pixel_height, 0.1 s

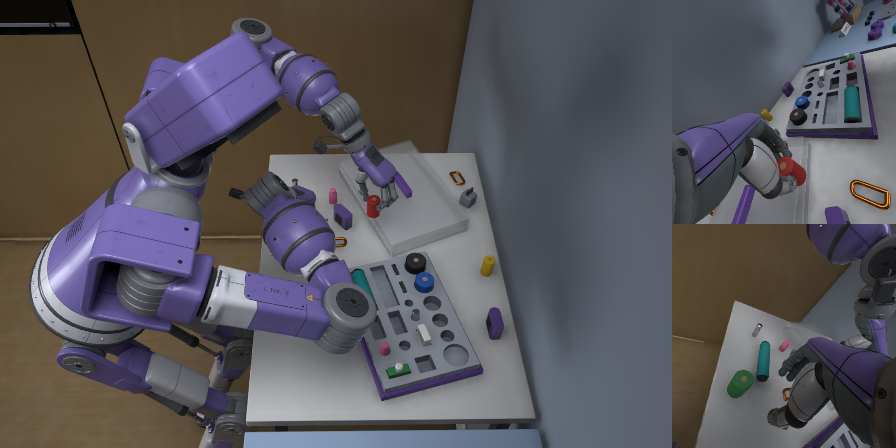R -94 1038 916, 1 100 0, 48 0 88, 50, tips 14 15 124, 24 79 125, 7 79 126, -10 40 66. L 84 1030 980, 0 100 0, -82 0 57, 24, tips 15 -26 124, 23 -65 125, 6 -65 125, -10 -43 56. Base. Camera 1141, 0 75 66, 100 0 0

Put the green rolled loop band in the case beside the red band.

R283217095500484501501t500500500i500501500m500500500r500500500 L389213113500498500485t501489497i500505499m500505498r500500500 B500500500
